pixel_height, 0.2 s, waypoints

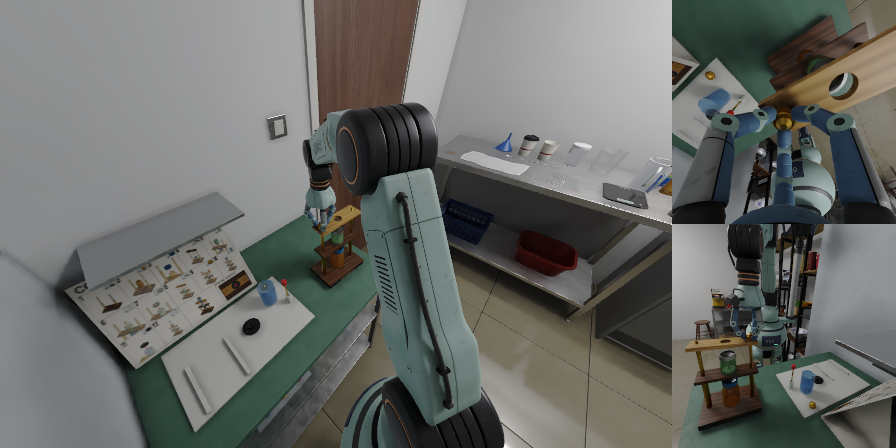R -49 492 588, -1 100 1, 96 1 -30, 20, tips 0 -18 146, 16 9 146, -15 9 146. Base. Camera 781, 0 64 77, 100 0 0

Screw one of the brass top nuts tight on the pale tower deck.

R321223290499585501486t500515493i483491490m515488490 B500500500
